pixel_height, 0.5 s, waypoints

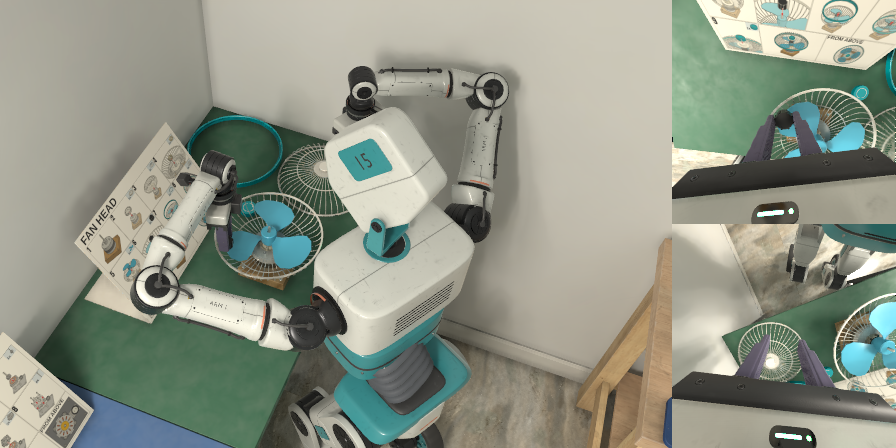R 116 1390 1297, 0 100 0, -77 0 -64, 52. L -198 1436 1062, -1 100 0, 8 0 100, 34. Base. Camera 1622, 4 79 61, 100 -5 0

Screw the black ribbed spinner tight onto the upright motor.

R354159233500500500500 L263219200500459499467 B500500500
